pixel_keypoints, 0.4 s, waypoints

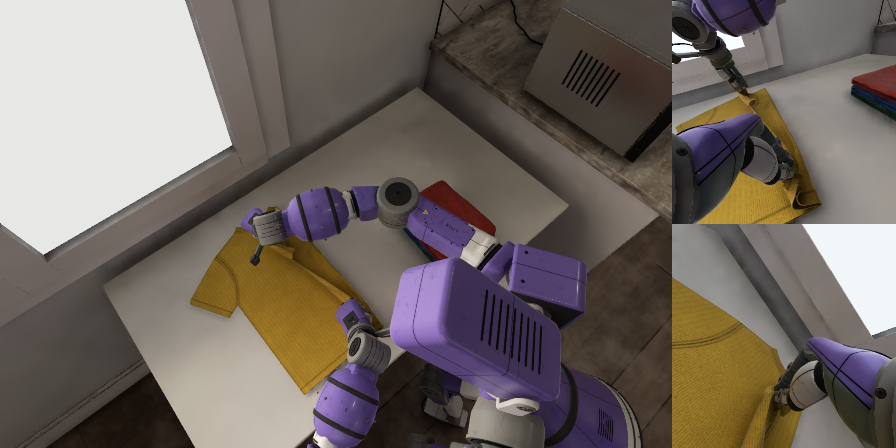R -196 32 1188, 21 33 92, -78 -51 36, 0, tips 15 39 125, 21 50 125, 2 47 125, -12 47 122. L 70 233 1096, 29 26 92, 61 69 -38, 0, tips 15 -40 125, 22 -51 126, 5 -50 125, -12 -47 122. Base. Camera 1114, -1 -50 -87

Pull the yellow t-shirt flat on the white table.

R412491497433518496426509499t505534484i498481491m502491495r500500500 L516628500530638500525629500t505464481i497522489m500509495r500499500
